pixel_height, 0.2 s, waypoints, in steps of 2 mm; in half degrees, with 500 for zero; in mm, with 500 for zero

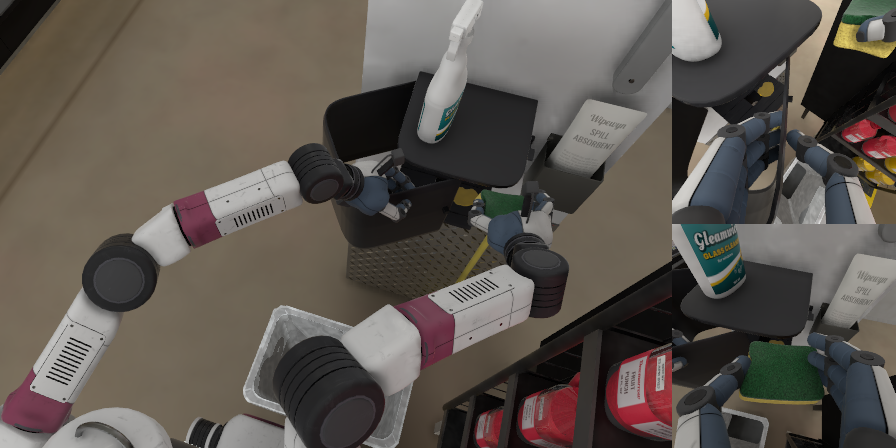R 303 766 411, 14 58 80, 99 -14 -7, 65, tips 0 -48 145, 23 35 147, 0 35 147, -23 42 147. L 132 835 463, 68 71 21, 29 0 -96, 1, tips 0 12 144, 23 -6 146, 0 -6 146, -23 -6 146. Camera 2177, 1 90 44, 100 -1 0

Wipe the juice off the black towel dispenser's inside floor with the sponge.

R500218681494499501497t500503501i500500500m500500500r500494500 L401198671500500500499t500491496i500506497m500506497r500506497
